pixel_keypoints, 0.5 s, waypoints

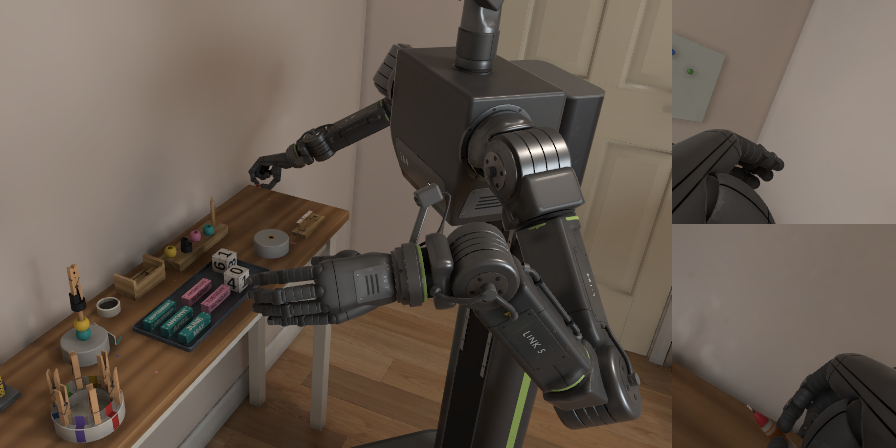R -203 -98 1743, -44 86 27, -86 -49 16, 0, tips 15 29 91, 16 46 92, 5 36 61, -8 34 54, -18 33 48. L -51 53 716, -77 2 64, 62 -20 76, 81, tips 13 10 103, 18 -89 104, 3 -89 105, -11 -90 102, -24 -88 86. Base. Camera 853, 5 -87 -49

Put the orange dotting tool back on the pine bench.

R415388494415451510409448511t500501500i500499499m500500499l500500499 L541576500 B500500500
